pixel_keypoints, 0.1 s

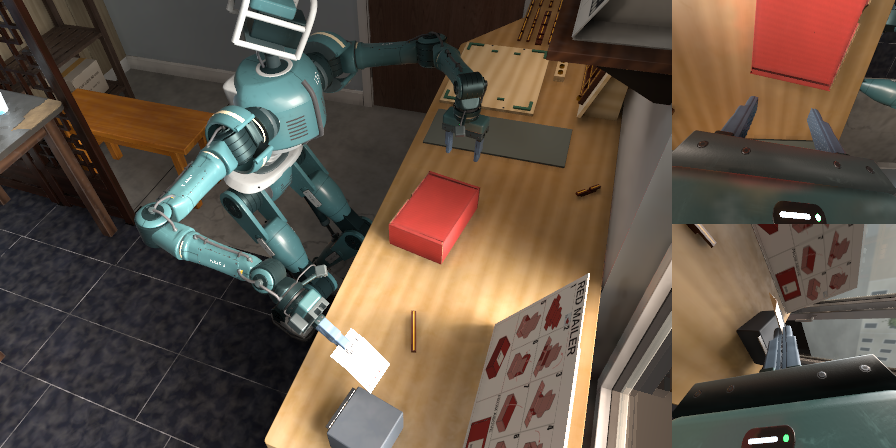R 14 245 1118, 75 65 -11, 26 -44 -86, 0. L 345 -195 1478, 9 68 73, -83 -35 43, 70. Base. Camera 1145, -10 -68 -73

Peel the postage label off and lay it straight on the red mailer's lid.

R475582530516638525518636530 L628337500 B500500500
